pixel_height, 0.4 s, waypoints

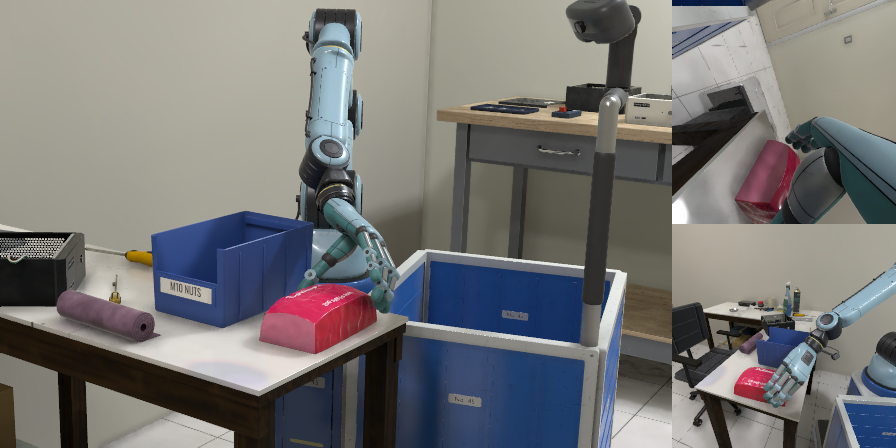R 23 479 1551, -33 77 -55, 86 0 -52, 114, tips 18 -18 144, 25 130 145, 5 129 146, -15 131 142, -33 128 119. Camera 520, 1 23 97, 100 -2 0

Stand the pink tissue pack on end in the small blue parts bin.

R342302030500500500486t500515504i500484504m500484503r500484503l500487508
